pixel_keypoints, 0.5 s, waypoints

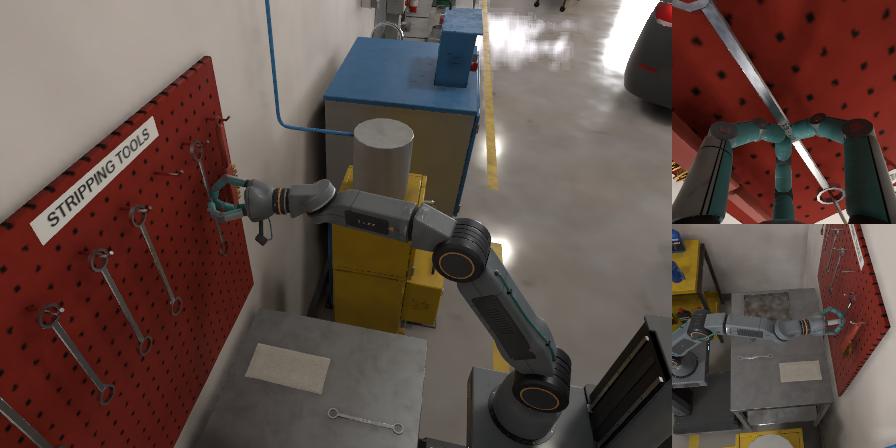R -283 -53 999, -100 -1 10, -9 -32 -94, 5, tips 0 -8 132, 16 9 132, -6 3 131. Camera 1233, 0 -75 -66

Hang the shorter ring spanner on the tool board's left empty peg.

R426464499378470513370457485t500482502i506504502m483510501
